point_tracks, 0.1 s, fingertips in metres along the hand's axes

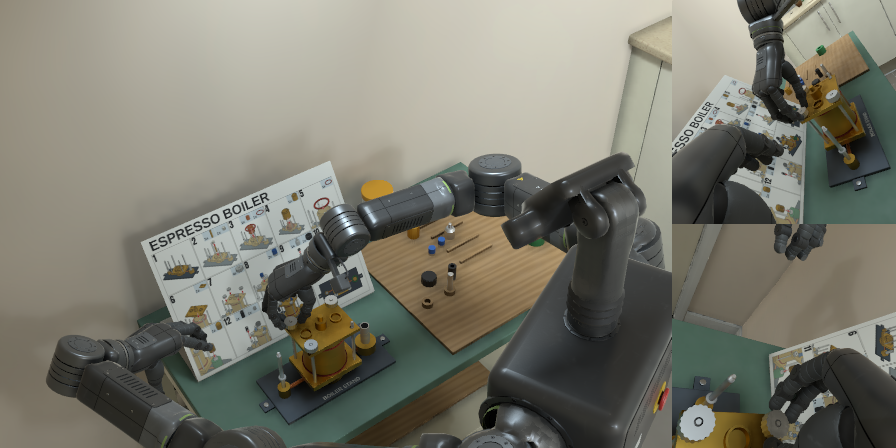R -82 176 1509, 3 75 66, -99 9 -6, 20, tips 14 30 124, 25 66 125, 5 64 125, -10 43 56, -22 42 51. L -257 246 1363, 24 57 79, -60 73 -34, 96, tips 15 12 123, 21 -106 124, 4 -106 125, -13 -107 122, -28 -104 102. Base. Camera 1281, -6 -75 -66
0: (286.4, 272.1, 1.429)
1: (301.6, 317.0, 1.510)
2: (280.0, 319.1, 1.508)
3 thumb: (0.014, 0.030, 0.124)
4 index: (0.025, 0.066, 0.125)
5 middle: (0.005, 0.064, 0.125)
6 ring: (-0.010, 0.043, 0.056)
7 little: (-0.022, 0.042, 0.051)
10: (151.3, 337.4, 1.269)
11: (158.1, 398.0, 1.344)
12: (204.0, 343.3, 1.383)
13 thumb: (0.015, 0.012, 0.123)
14 index: (0.021, -0.106, 0.124)
15 middle: (0.004, -0.106, 0.125)
16 ring: (-0.013, -0.107, 0.122)
17 little: (-0.028, -0.104, 0.102)
base: (0.000, 0.000, 0.000)

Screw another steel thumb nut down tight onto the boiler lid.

0: (286.2, 271.6, 1.431)
1: (302.3, 313.7, 1.517)
2: (278.2, 322.9, 1.501)
3 thumb: (0.014, 0.025, 0.124)
4 index: (0.024, 0.070, 0.125)
5 middle: (0.006, 0.070, 0.125)
6 ring: (-0.010, 0.042, 0.059)
7 little: (-0.021, 0.040, 0.053)
10: (151.2, 337.5, 1.269)
11: (158.0, 398.1, 1.344)
12: (203.9, 343.4, 1.383)
